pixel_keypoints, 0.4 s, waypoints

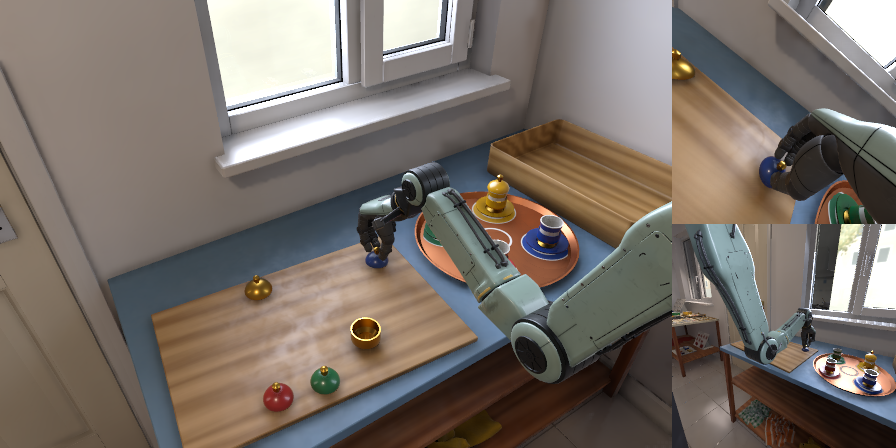R 94 56 1128, 4 80 60, -51 -50 70, 21, tips 20 36 149, 31 76 150, 8 76 150, -13 49 80. Base. Camera 1543, -4 -80 -60

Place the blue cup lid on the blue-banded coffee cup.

R541470500543539505537531495t500508500i500491500m500491500r500500500 B500500500
